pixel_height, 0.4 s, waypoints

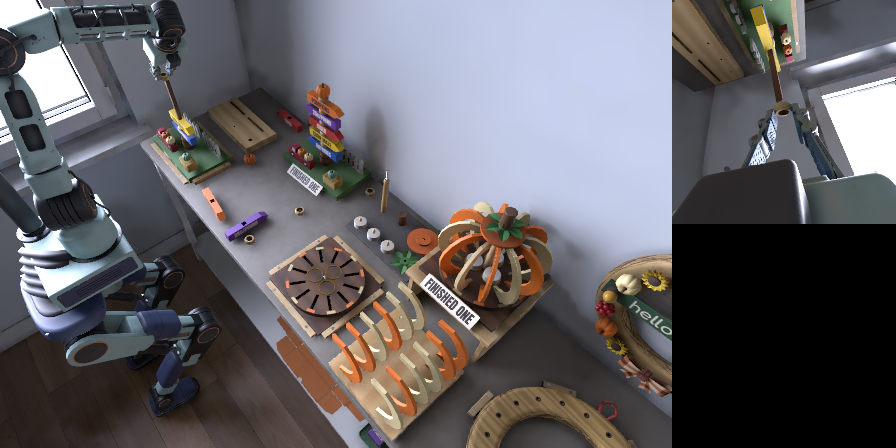R -516 733 1162, -40 78 48, -77 -1 -64, 28. Base. Camera 1053, -1 78 62, 100 1 0

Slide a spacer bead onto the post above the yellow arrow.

R164073311500500500489 B500500500
